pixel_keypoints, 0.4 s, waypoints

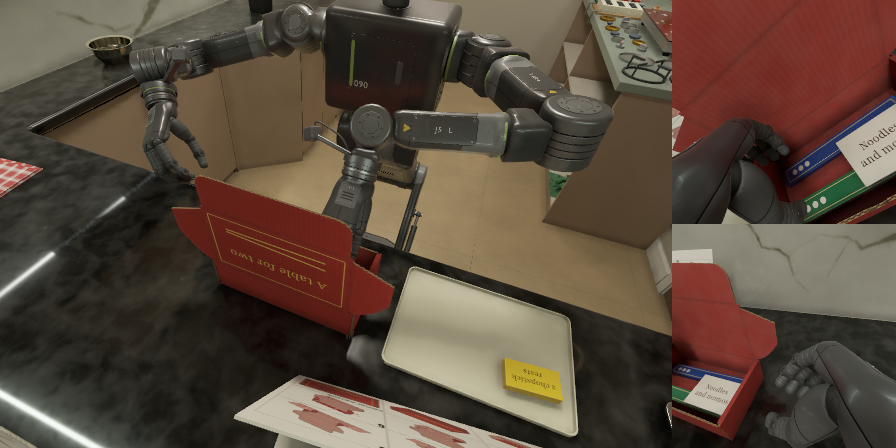R -284 -111 728, 57 73 39, -37 64 -67, 30, tips 15 25 124, 22 69 125, 4 69 125, -12 70 121, -28 72 109. L -3 43 670, -4 71 70, 38 -64 67, 56, tips 15 -12 124, 21 -82 125, 4 -84 125, -13 -84 122, -28 -86 109. Base. Camera 621, 4 -71 -71

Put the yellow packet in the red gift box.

R313341500365407498352425503t500500500i500500500m500500500r500500500l500500500 L596493441585542453574592444t500502500i500498500m500500500r500500500l500500500 B500500500
